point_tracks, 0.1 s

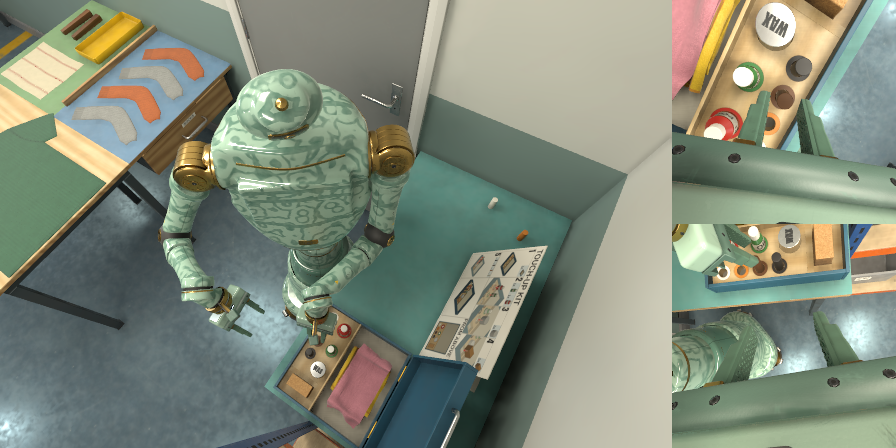R -235 279 1071, 53 56 64, -43 82 -37, 60. L -59 348 1160, -3 71 70, -96 -23 18, 30. Base. Camera 1288, -6 -44 -90
0: (222.5, 302.6, 0.995)
1: (259.7, 307.9, 1.086)
2: (245.3, 333.7, 1.056)
10: (315.9, 314.5, 1.076)
11: (308.4, 333.3, 1.164)
12: (323.7, 337.8, 1.155)
base: (0.000, 0.000, 0.000)

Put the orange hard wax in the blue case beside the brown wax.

0: (222.5, 302.6, 0.994)
1: (259.8, 307.9, 1.086)
2: (245.3, 333.7, 1.056)
10: (325.4, 308.6, 1.064)
11: (318.1, 328.9, 1.152)
12: (334.0, 332.0, 1.144)
